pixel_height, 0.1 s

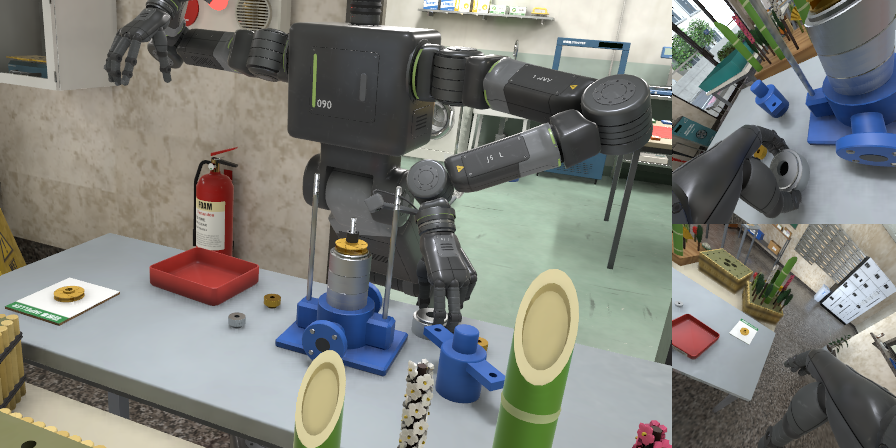R -376 132 1251, 0 100 0, -50 0 -86, 96, tips 15 -12 123, 21 106 124, 4 106 125, -13 107 122, -28 104 102. L 186 435 863, 0 100 0, -25 0 97, 52, tips 15 -14 124, 24 -82 125, 6 -81 125, -10 -43 56, -22 -42 51. Base. Camera 455, 2 31 95, 100 -7 0

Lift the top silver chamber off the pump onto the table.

R145077323500500500500 L431319020500500500501t500501500i500499500m500499500r500500500l500500500 B500500500
